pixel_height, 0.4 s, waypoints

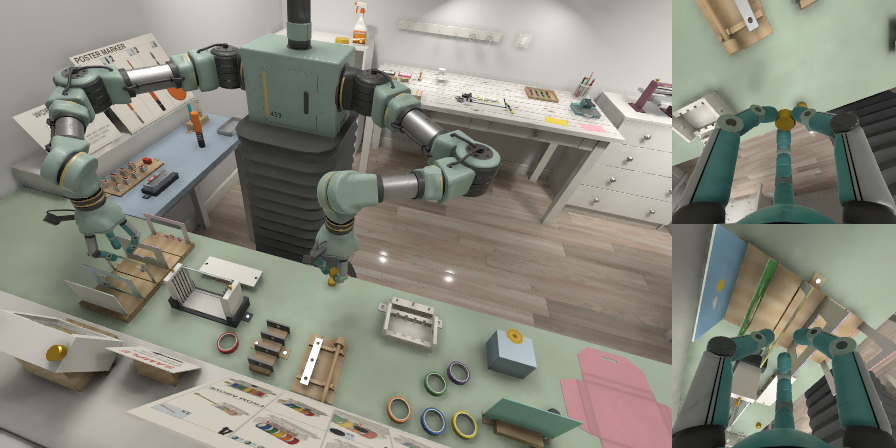R -498 614 526, 0 100 0, 28 0 96, 26, tips 0 -21 146, 18 11 146, -18 11 146. L 35 598 472, 0 100 0, -98 0 18, 20, tips 0 19 146, 14 -8 146, -15 -9 145. Base. Camera 742, 4 68 73, 100 -6 0

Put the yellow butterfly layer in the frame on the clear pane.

R119249128500500500499t500500500i499500500m500500500 L333270145500500500485t501490496i493506496m510507495 B500500500
